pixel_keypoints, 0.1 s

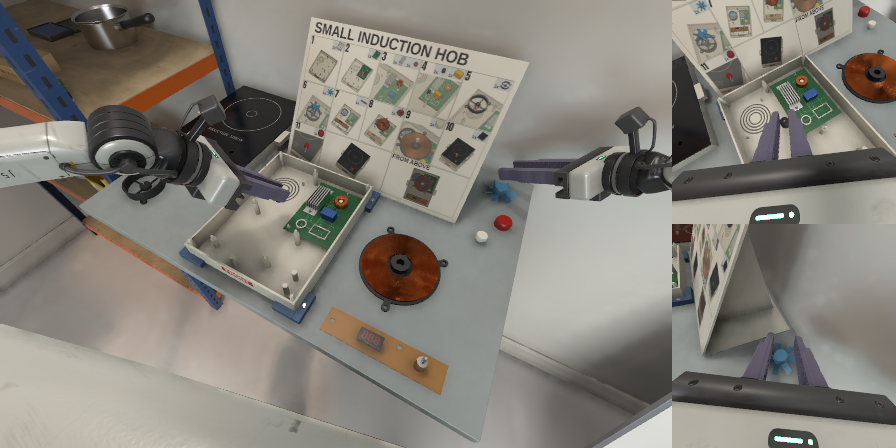R 367 -111 620, -42 -19 89, 86 -40 32, 34. L -108 -61 562, 53 13 84, 61 63 -48, 14. Base. Head 15 52. Camera 490, 0 -61 -79

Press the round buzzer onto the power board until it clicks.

R740421500 L408445515462477510457467499 E501499
